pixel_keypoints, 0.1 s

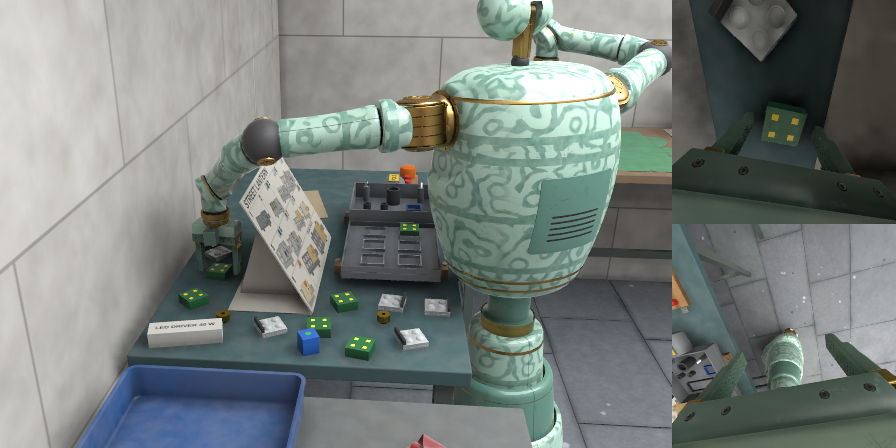R 590 -329 2025, -1 92 39, 100 4 -8, 110. L -287 106 1725, 0 92 39, 97 9 -23, 80. Base. Camera 792, 0 -92 -39

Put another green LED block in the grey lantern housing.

R706267500 L380496500394565503372560498 B500500500
